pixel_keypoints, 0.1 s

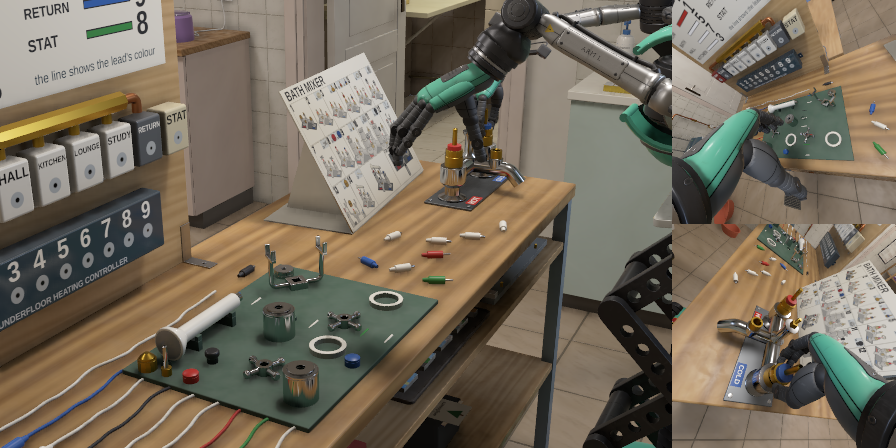R 331 -211 2009, 3 93 38, -69 29 -66, 28, tips 14 26 124, 24 68 125, 6 69 124, -10 41 57, -22 40 52. L 147 -99 1282, 0 93 37, 100 1 -2, 96, tips 15 12 123, 21 -106 124, 4 -106 125, -13 -107 122, -28 -104 102. Base. Camera 648, 0 -93 -36

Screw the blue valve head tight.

R650277500654355495641359505t503514497i499495499m500494499r500500499l500500500 L606269500 B500500500
